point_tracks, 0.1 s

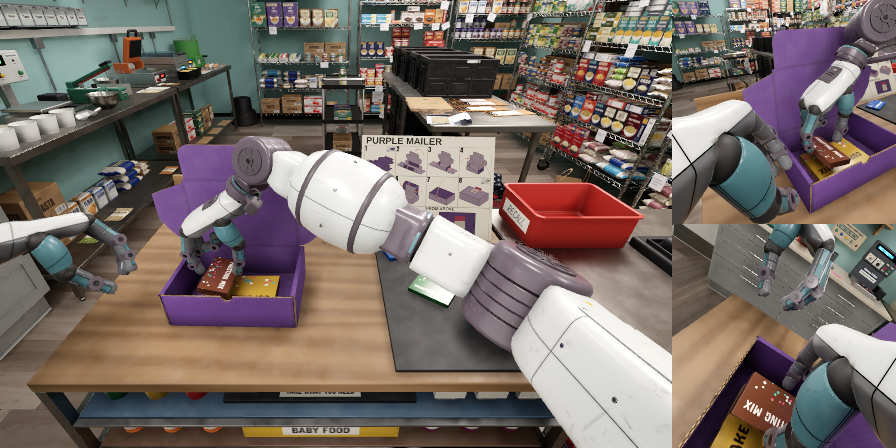R -245 87 674, -1 85 52, -100 -2 0, 37, tips 22 17 153, 22 92 155, 9 56 81. L -383 87 573, 52 70 49, -19 65 -73, 25, tips 21 -35 153, 29 -81 154, 6 -81 155. Base. Head 0 31. Camera 514, 0 -85 -52
0: (204.1, 214.6, 0.612)
1: (229.3, 265.7, 0.674)
2: (201.4, 265.2, 0.675)
3: (0.022, 0.017, 0.153)
4: (0.022, 0.092, 0.155)
5: (0.009, 0.056, 0.081)
10: (49.3, 224.8, 0.514)
11: (105.4, 283.3, 0.556)
12: (123.0, 263.5, 0.589)
13: (0.021, -0.035, 0.153)
14: (0.029, -0.081, 0.154)
15: (0.006, -0.081, 0.155)
base: (0.000, 0.000, 0.000)
head: (0.000, 0.548)

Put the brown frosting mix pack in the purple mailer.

0: (213.0, 200.5, 0.587)
1: (238.9, 255.3, 0.648)
2: (208.9, 254.2, 0.650)
3: (0.022, 0.014, 0.153)
4: (0.022, 0.096, 0.155)
5: (0.009, 0.055, 0.083)
10: (49.2, 224.9, 0.513)
11: (105.3, 283.5, 0.555)
12: (123.0, 263.6, 0.589)
13: (0.021, -0.036, 0.153)
